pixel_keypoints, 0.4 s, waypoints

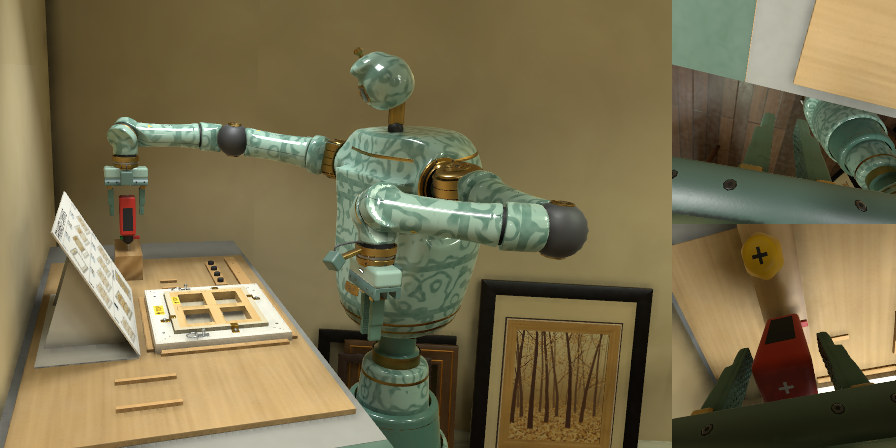R -576 -37 1714, -5 97 22, 93 -3 36, 66. L 59 180 1057, -5 97 22, -36 -23 91, 21. Base. Camera 1450, 5 -97 -22

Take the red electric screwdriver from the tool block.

R292425503283489507301489498 L538555500 B500500500
